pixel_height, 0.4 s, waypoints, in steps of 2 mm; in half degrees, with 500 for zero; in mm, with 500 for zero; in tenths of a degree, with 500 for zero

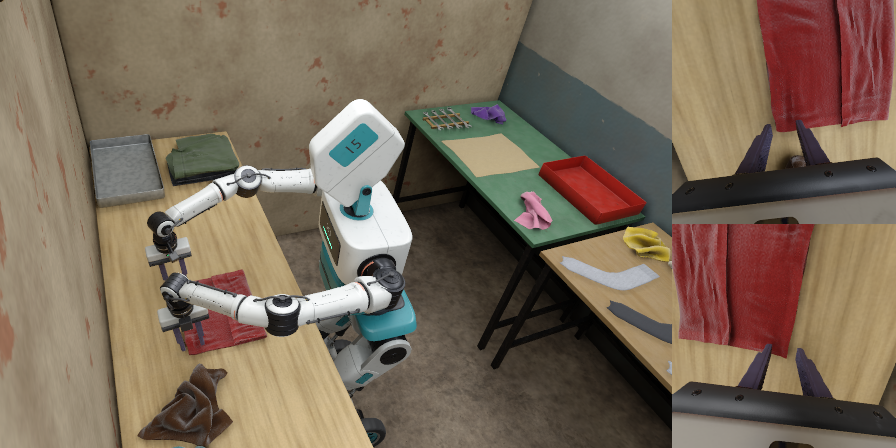R -386 1293 1130, 8 100 3, -92 8 -38, 45. L -286 1293 895, 8 100 4, 92 -9 39, 44. Base. Camera 2134, 7 66 75, 99 -11 0

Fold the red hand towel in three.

R178285407501500498500 L191347406500500498500 B500500500
